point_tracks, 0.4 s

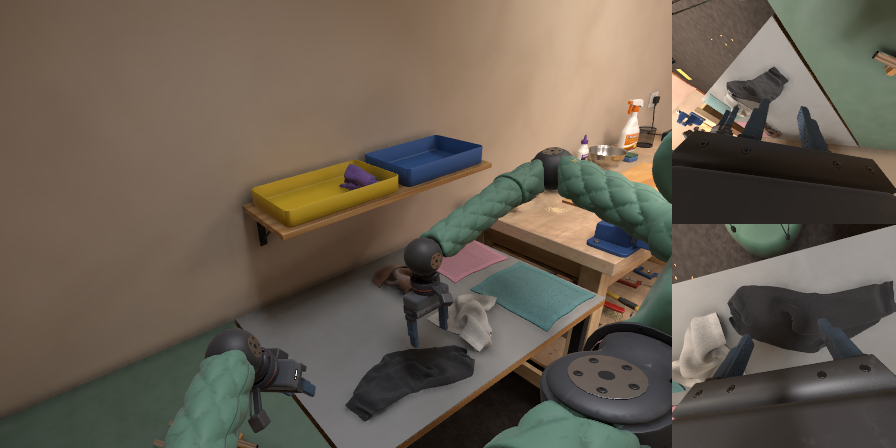R 231 269 1088, 14 93 33, -81 30 -50, 90. L -72 321 852, 44 53 73, -89 14 43, 40. Camera 856, -6 -90 -43
0: (424.8, 288.9, 1.048)
1: (443.7, 322.7, 1.115)
2: (412.1, 341.4, 1.060)
10: (263.4, 371.1, 0.764)
11: (284.7, 388.3, 0.865)
12: (311.3, 388.9, 0.839)

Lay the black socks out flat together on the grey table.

0: (420.8, 301.7, 1.063)
1: (433.6, 335.4, 1.128)
2: (410.8, 349.3, 1.088)
10: (263.6, 370.9, 0.765)
11: (284.9, 388.1, 0.865)
12: (311.5, 388.7, 0.839)
